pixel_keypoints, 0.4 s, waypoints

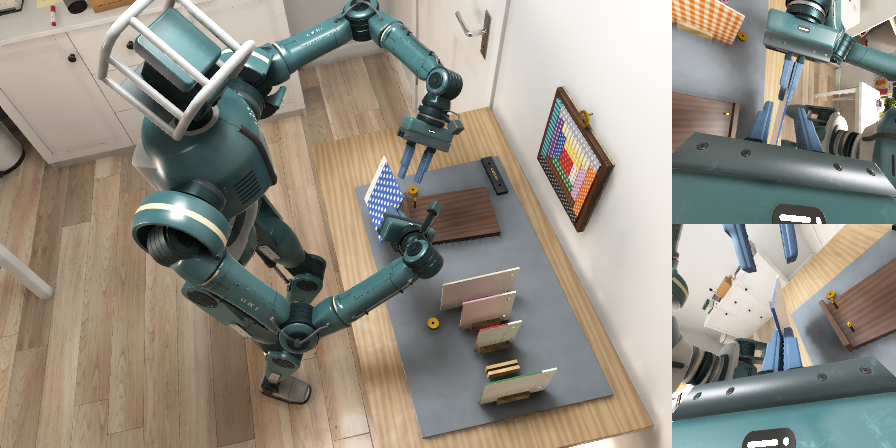R 132 -28 1255, -19 -47 86, 92 21 32, 3. L 167 -109 1227, -31 92 25, -92 -22 -34, 30. Base. Camera 1237, -11 -56 -82

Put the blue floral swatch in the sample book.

R572517501553479502560481500 L592349500563422500583430500 B500500500
